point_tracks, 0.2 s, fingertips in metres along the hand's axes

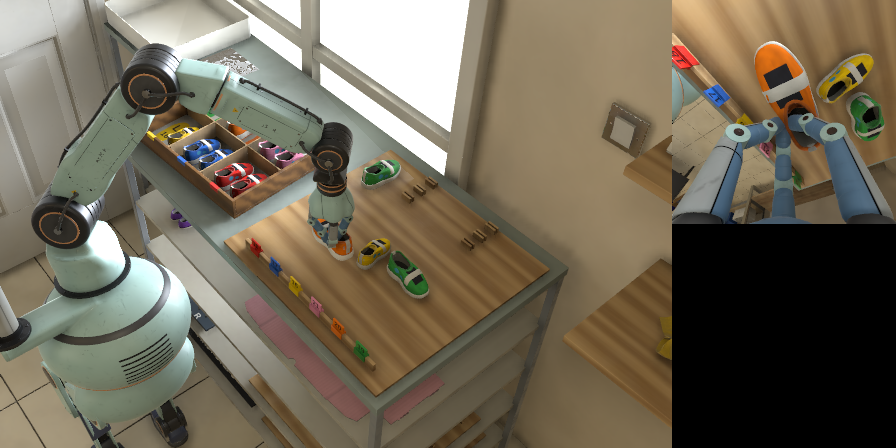R -11 31 1659, -2 70 72, 92 29 -26, 2, tips 0 -8 146, 11 6 147, -6 2 146. Base. Camera 2144, 1 -70 -71
0: (330.5, 196.9, 1.572)
1: (324.9, 236.1, 1.661)
2: (334.5, 239.3, 1.656)
3 thumb: (0.000, -0.008, 0.146)
4 index: (0.011, 0.006, 0.147)
5 middle: (-0.006, 0.002, 0.146)
base: (0.000, 0.000, 0.000)

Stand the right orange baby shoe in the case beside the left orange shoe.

0: (318.0, 178.6, 1.610)
1: (314.1, 217.6, 1.700)
2: (321.8, 221.2, 1.693)
3 thumb: (0.000, -0.002, 0.143)
4 index: (0.001, 0.001, 0.142)
5 middle: (0.003, -0.002, 0.141)
